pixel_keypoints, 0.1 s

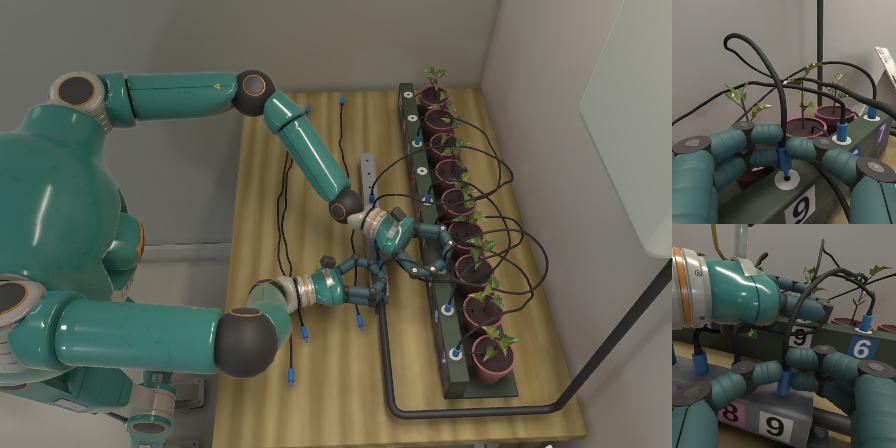R 95 99 1120, 96 -18 21, 28 65 -71, 3, tips 0 -10 128, 12 9 130, -12 11 131. L 213 74 1079, 82 47 -33, -57 73 -38, 3, tips 0 10 128, 12 -9 130, -12 -11 131. Base. Camera 1009, -1 -62 -78

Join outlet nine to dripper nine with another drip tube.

R489593503545571502547580505t500515490i500489493m500485491 L554516507605564506610554504t500485490i500512493m500515491 B500500500
